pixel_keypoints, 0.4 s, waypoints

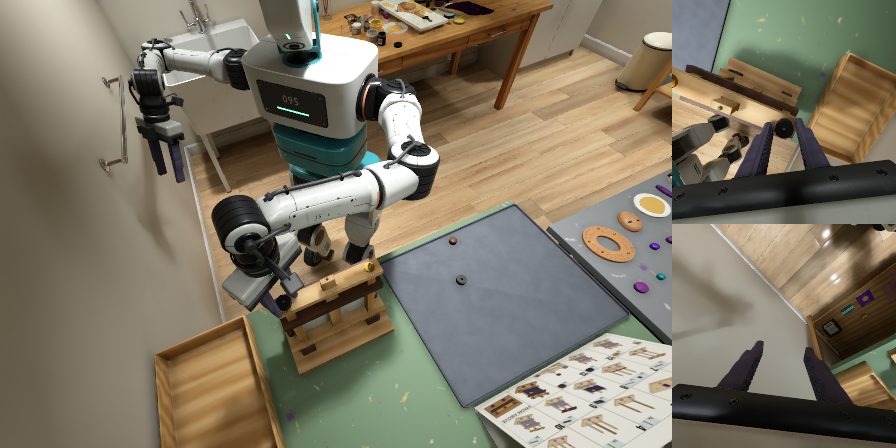R -497 -150 950, -9 80 59, 88 34 -33, 66. L -103 152 621, 8 58 81, -57 69 -44, 37. Base. Camera 906, -8 -58 -81

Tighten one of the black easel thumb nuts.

R326367500 L431572501449636492445592510 B500500500
